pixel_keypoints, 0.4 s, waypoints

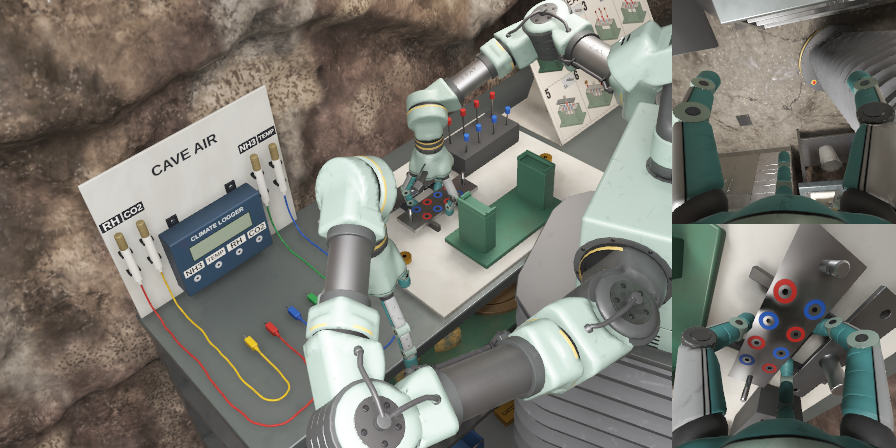R 215 -52 1682, 15 73 67, -63 -45 63, 67, tips 0 -44 147, 32 24 146, -32 24 145. L 57 133 1054, 14 73 67, 50 -64 59, 142, tips 0 82 147, 71 -41 147, -71 -41 147. Base. Camera 1159, -14 -73 -67

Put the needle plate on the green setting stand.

R591378485607454489583433484t500526493i501488500m500488502 L530551501566582501511707501 B500500500
